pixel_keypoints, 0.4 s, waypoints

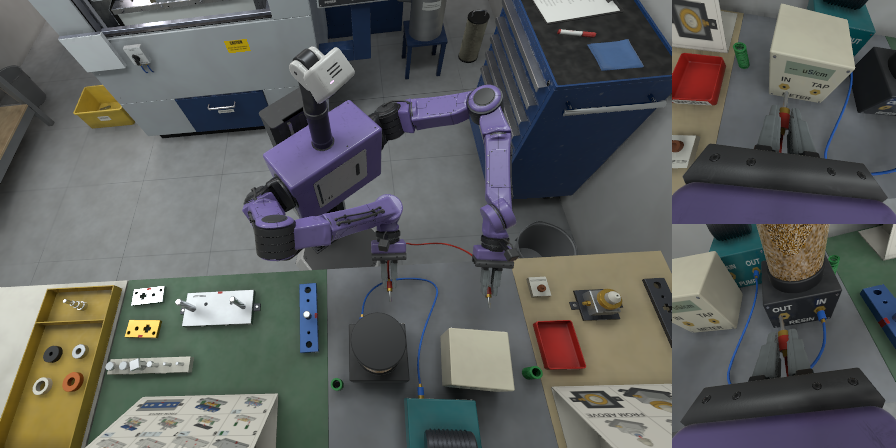R 153 169 992, 5 98 17, -99 4 9, 15. L 423 182 955, 0 97 24, -99 -4 14, 16. Base. Camera 1113, -11 -44 -89

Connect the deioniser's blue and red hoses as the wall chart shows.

R551556555555613555548613554 L649571556640628552647628555 B500500500
